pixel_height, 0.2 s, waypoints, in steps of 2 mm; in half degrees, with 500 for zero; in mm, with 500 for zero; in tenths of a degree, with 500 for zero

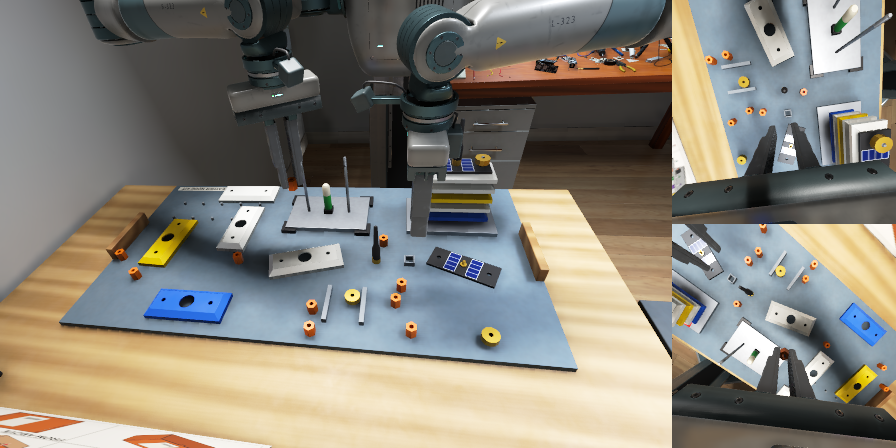R -108 321 515, -1 100 -1, -94 -1 -35, 15. L 100 365 427, 0 100 0, 15 0 99, 28. Base. Camera 1344, -6 64 76, 100 9 0

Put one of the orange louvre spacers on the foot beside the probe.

R292157521501500500494 L417220490 B500500500
